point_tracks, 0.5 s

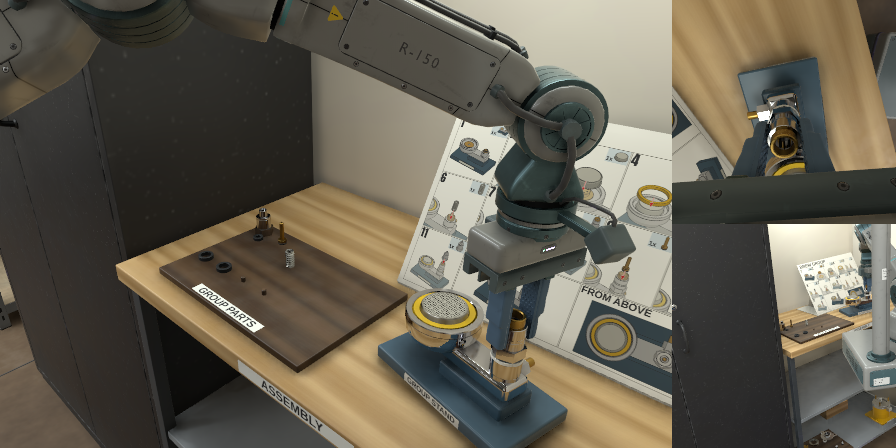R 180 108 558, 0 89 45, -89 20 -40, 29. Camera 468, 0 -89 -45
0: (530.4, 223.6, 0.504)
1: (528.8, 321.9, 0.568)
2: (492.6, 335.1, 0.548)

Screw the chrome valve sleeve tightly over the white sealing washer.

0: (531.1, 222.4, 0.504)
1: (520.7, 331.6, 0.552)
2: (502.0, 323.6, 0.563)
